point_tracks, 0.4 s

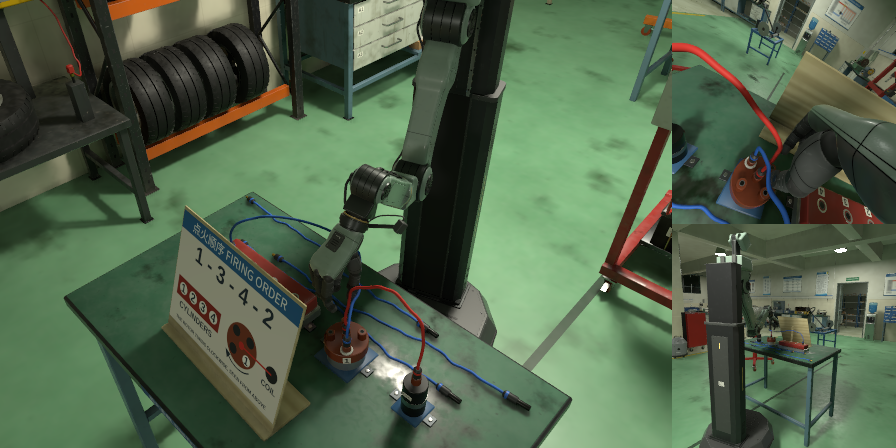R 12 166 1258, 10 83 56, -77 42 -49, 17, tips 19 31 149, 20 82 150, 8 52 90, -13 49 80. Base. Camera 1920, -1 -77 -64
0: (335.1, 255.1, 1.192)
1: (346.8, 294.8, 1.267)
2: (333.9, 303.0, 1.249)
3: (0.019, 0.031, 0.149)
4: (0.020, 0.082, 0.150)
5: (0.008, 0.052, 0.090)
6: (-0.013, 0.049, 0.080)
base: (0.000, 0.000, 0.000)

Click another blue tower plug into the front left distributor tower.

0: (325.8, 224.1, 1.208)
1: (335.7, 264.2, 1.287)
2: (321.7, 272.4, 1.266)
3: (0.019, 0.028, 0.149)
4: (0.019, 0.084, 0.150)
6: (-0.013, 0.048, 0.079)
